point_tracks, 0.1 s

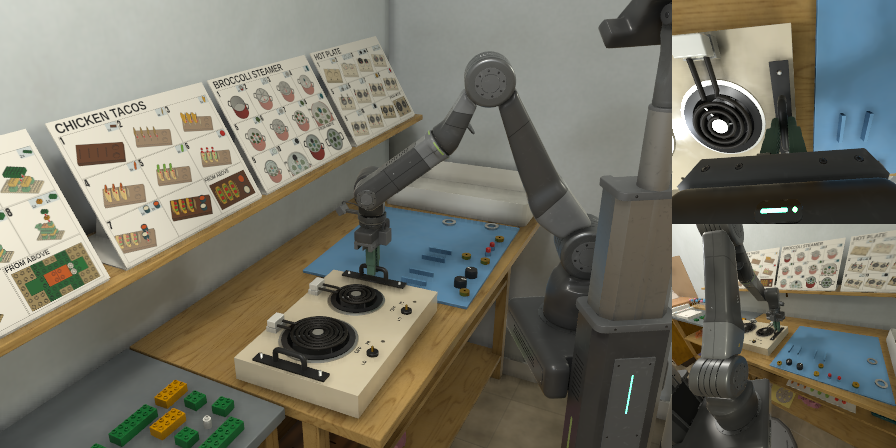R 93 112 1593, 4 92 39, 47 -36 80, 11. Base. Camera 830, -3 -92 -39
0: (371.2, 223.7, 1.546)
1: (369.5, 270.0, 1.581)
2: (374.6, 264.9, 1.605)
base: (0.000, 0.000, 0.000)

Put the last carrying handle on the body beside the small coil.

0: (371.4, 225.2, 1.547)
1: (370.5, 270.6, 1.586)
2: (373.8, 267.3, 1.603)
